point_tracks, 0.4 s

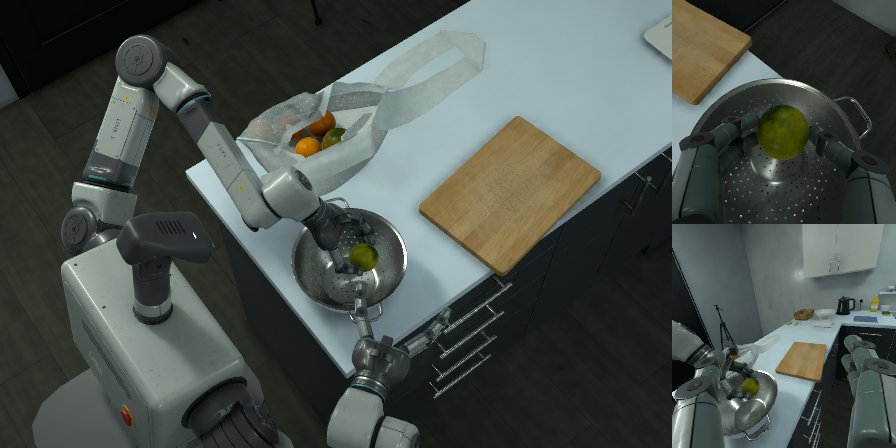R 112 134 1485, 36 -77 53, 93 32 -16, 126, tips 0 -75 146, 12 74 147, -12 74 147. L 51 63 1775, 58 53 61, -25 84 -48, 50, tips 0 34 145, 12 -34 146, -12 -34 147. Camera 1722, -4 -51 -86
0: (377.7, 363.9, 1.422)
1: (360.8, 288.3, 1.496)
2: (442.8, 317.7, 1.473)
3: (0.000, -0.075, 0.146)
4: (0.012, 0.074, 0.147)
5: (-0.012, 0.074, 0.147)
10: (325.1, 222.9, 1.701)
11: (356.1, 269.7, 1.758)
12: (364.6, 239.7, 1.792)
13: (0.000, 0.034, 0.145)
14: (0.012, -0.034, 0.146)
15: (-0.012, -0.034, 0.147)

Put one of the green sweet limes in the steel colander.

0: (378.0, 363.4, 1.422)
1: (361.0, 287.9, 1.497)
2: (443.1, 317.2, 1.474)
10: (329.2, 240.5, 1.760)
11: (360.0, 282.1, 1.820)
12: (366.4, 258.8, 1.847)
13: (0.000, 0.020, 0.142)
14: (0.012, -0.023, 0.145)
15: (-0.012, -0.023, 0.145)
